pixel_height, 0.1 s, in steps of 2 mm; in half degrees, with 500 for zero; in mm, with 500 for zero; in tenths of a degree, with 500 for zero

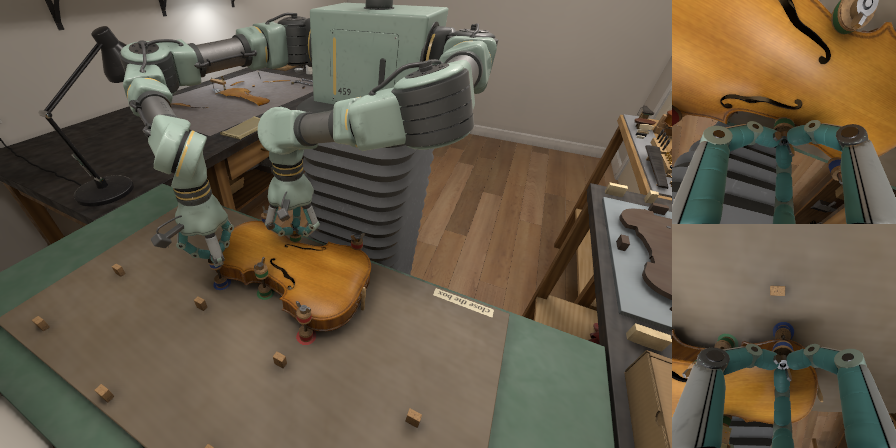R -254 478 494, 0 100 0, -55 0 83, 8, tips 0 -14 130, 10 6 132, -10 3 131. L -93 477 575, 1 100 0, -89 1 -46, 8, tips 0 13 132, 10 -8 131, -9 -5 131. Base. Camera 1392, 0 62 78, 100 0 0

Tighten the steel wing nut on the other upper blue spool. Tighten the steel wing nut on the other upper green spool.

R213256458500581500492t500510493i481489484m517493485 L294231458501580501492t500487490i485512487m517509485 B500500500
